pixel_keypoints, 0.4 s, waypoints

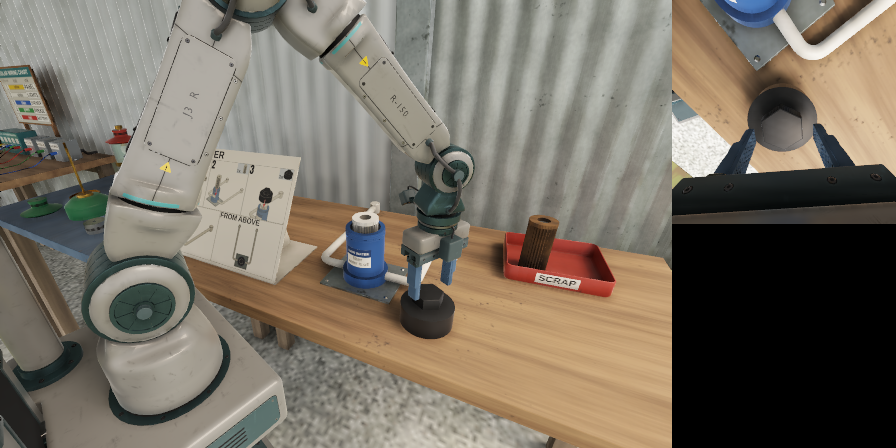R 174 111 597, 4 89 45, 87 -25 42, 69. Base. Camera 457, -4 -90 -44

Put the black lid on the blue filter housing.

R597520517572616517608592515
